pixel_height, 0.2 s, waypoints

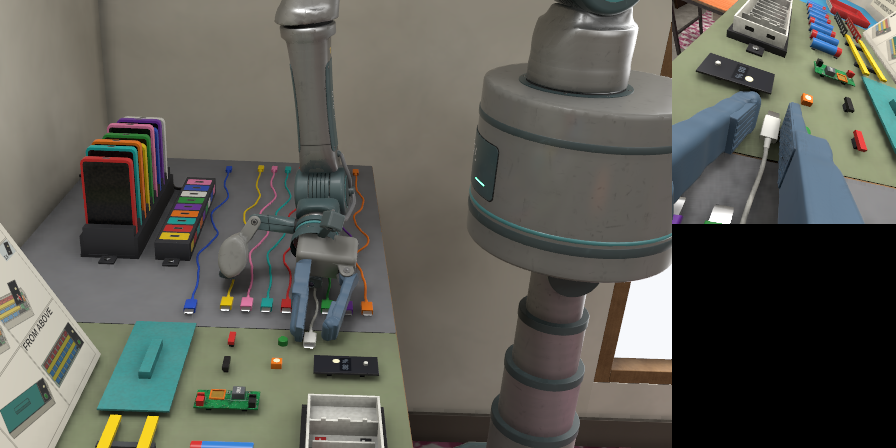R -19 519 839, -7 40 -91, -100 -7 4, 23. Base. Camera 539, 2 40 91, 100 -4 0

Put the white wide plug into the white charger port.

R303330015500500500500 B500500500
